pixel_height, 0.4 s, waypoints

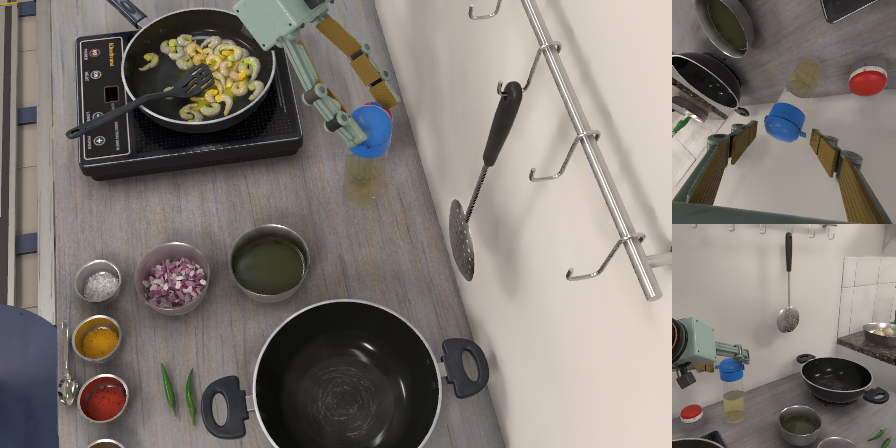R 77 957 758, 62 57 -54, 48 28 83, 104. Camera 1161, 3 86 51, 100 -3 0

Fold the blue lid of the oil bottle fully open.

R367112205500500500460
